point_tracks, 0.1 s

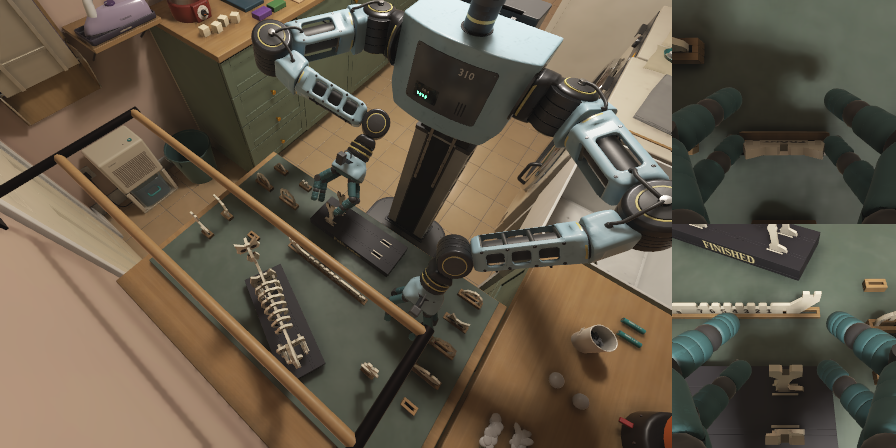R -17 -53 766, -51 84 20, -78 -55 30, 54, tips 19 -36 131, 19 35 131, -19 32 130, -19 -32 130. L 161 231 716, -33 76 56, -78 -55 30, 52, tips 19 33 131, 19 -35 131, -19 -36 131, -19 36 131. Base. Camera 1661, 1 -49 -87
0: (352.8, 160.9, 0.743)
1: (339.8, 210.2, 0.755)
2: (317.0, 194.8, 0.778)
3: (0.019, -0.036, 0.131)
4: (0.019, 0.035, 0.131)
5: (-0.019, 0.032, 0.130)
6: (-0.019, -0.032, 0.130)
10: (427.6, 287.8, 0.649)
11: (389.9, 310.5, 0.727)
12: (415.4, 330.1, 0.705)
13: (0.019, 0.033, 0.131)
14: (0.019, -0.035, 0.131)
15: (-0.019, -0.036, 0.131)
16: (-0.019, 0.036, 0.131)
base: (0.000, 0.000, 0.000)

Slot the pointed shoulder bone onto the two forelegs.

0: (349.0, 155.7, 0.726)
1: (335.8, 206.2, 0.738)
2: (312.6, 190.6, 0.760)
5: (-0.019, 0.035, 0.131)
6: (-0.019, -0.035, 0.131)
10: (428.2, 287.1, 0.645)
11: (393.2, 312.2, 0.721)
12: (412.9, 327.4, 0.704)
13: (0.019, 0.029, 0.130)
14: (0.019, -0.027, 0.130)
15: (-0.019, -0.026, 0.130)
16: (-0.019, 0.027, 0.130)
